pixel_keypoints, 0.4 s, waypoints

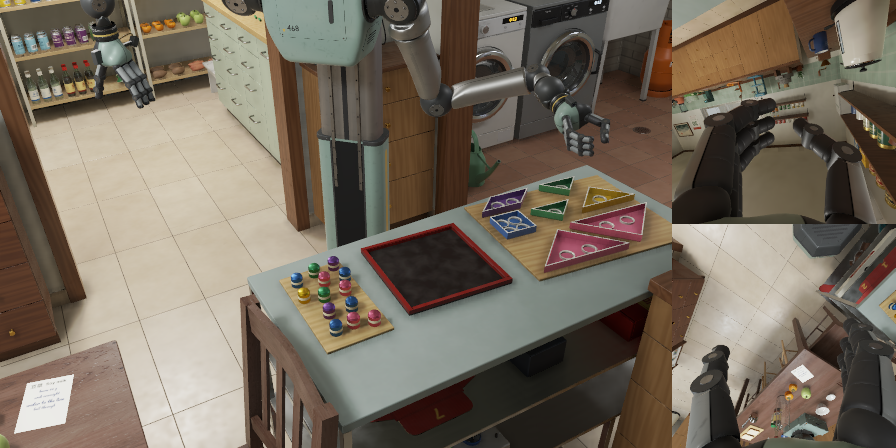R -546 -326 1613, 6 84 54, 92 17 -36, 126, tips 0 -75 145, 23 74 147, 0 74 147, -23 74 147. L 633 -201 1542, 25 67 -70, 92 -39 -4, 20, tips 0 20 145, 23 -18 146, 0 -18 146, -23 -18 146. Base. Camera 1817, -6 -84 -54

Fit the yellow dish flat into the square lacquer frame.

R275239500264304500309312500 L757350533796394567784403555t500501500i500500500m500500500r500500500 B500500500
